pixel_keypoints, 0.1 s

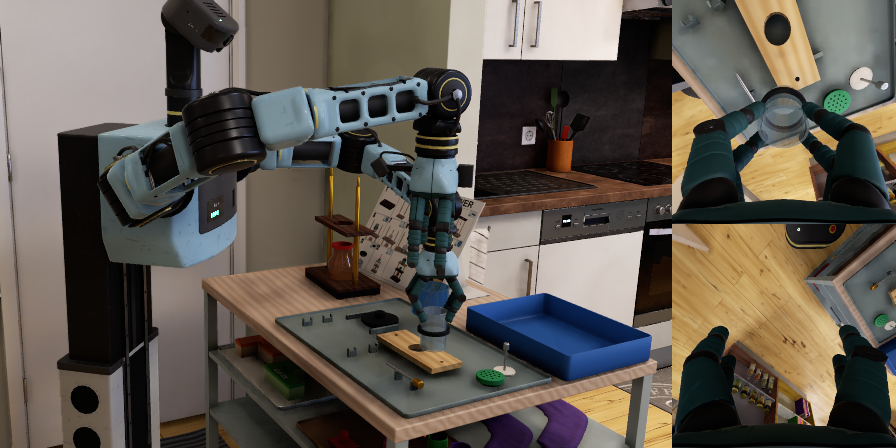R 136 34 1149, -3 97 23, 21 -22 95, 112, tips 19 -66 131, 19 66 131, -19 66 131, -19 -66 131. L 199 179 1613, -2 97 23, 100 0 7, 35, tips 19 25 131, 19 -26 131, -19 -26 131, -19 25 131. Base. Camera 1509, 3 -97 -23

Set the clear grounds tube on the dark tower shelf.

R598411500t500500500i500500500m500500500r500500500 L597541503604626503584626503t500488496i500520494m500520494r500481494 B500500500
